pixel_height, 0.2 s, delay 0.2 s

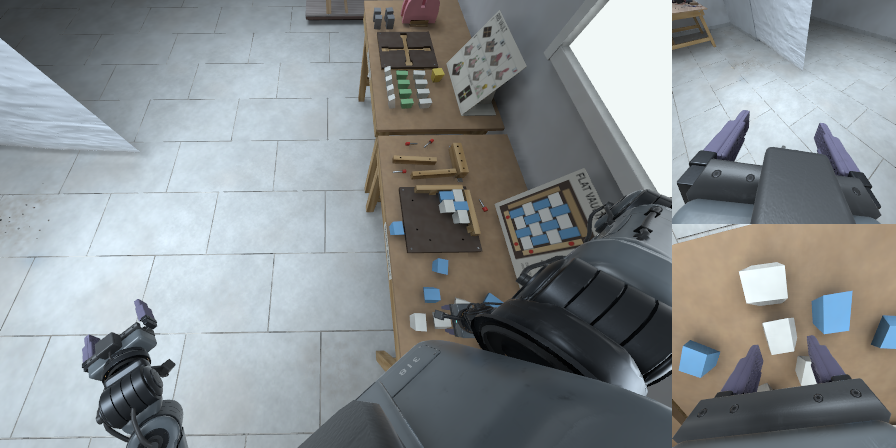R 393 848 -26, 1 100 0, -1 0 100, 63. L -508 570 -26, -72 44 55, 66 17 73, 94. Base. Head -36 69. Camera 926, 0 93 36, 100 0 0

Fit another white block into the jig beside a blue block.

R447320070500499500500 L117322356 B500500500
